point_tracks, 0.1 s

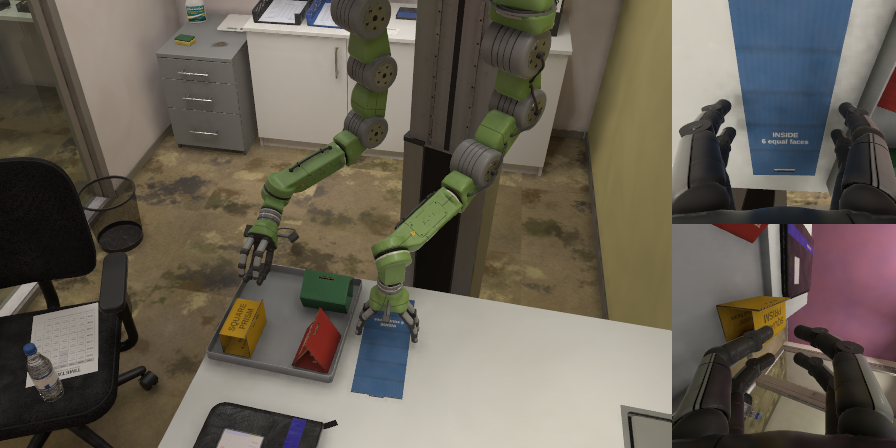R -212 130 1580, -23 88 -41, -12 -45 -89, 22, tips 18 -19 147, 18 19 146, -18 19 147, -18 -19 147. L 129 259 1569, 2 76 65, -98 -11 16, 122, tips 19 70 148, 18 -68 148, -18 -68 148, -18 69 149. Base. Camera 1250, -2 -76 -64
0: (263.7, 232.4, 1.629)
1: (252.5, 278.1, 1.598)
2: (248.4, 271.8, 1.561)
3: (0.018, -0.019, 0.147)
4: (0.018, 0.019, 0.146)
5: (-0.018, 0.019, 0.147)
6: (-0.018, -0.019, 0.147)
10: (388.5, 294.2, 1.491)
11: (358.6, 323.7, 1.580)
12: (415.5, 331.2, 1.558)
13: (0.019, 0.070, 0.148)
14: (0.018, -0.068, 0.148)
15: (-0.018, -0.068, 0.148)
16: (-0.018, 0.069, 0.149)
base: (0.000, 0.000, 0.000)

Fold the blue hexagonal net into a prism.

0: (263.6, 232.5, 1.629)
1: (252.4, 278.2, 1.598)
2: (248.4, 271.9, 1.561)
3: (0.018, -0.019, 0.146)
4: (0.018, 0.020, 0.146)
6: (-0.018, -0.020, 0.147)
10: (388.1, 300.0, 1.502)
11: (358.5, 329.1, 1.591)
12: (414.6, 336.7, 1.569)
13: (0.019, 0.069, 0.148)
14: (0.018, -0.065, 0.148)
15: (-0.018, -0.066, 0.148)
16: (-0.018, 0.067, 0.149)
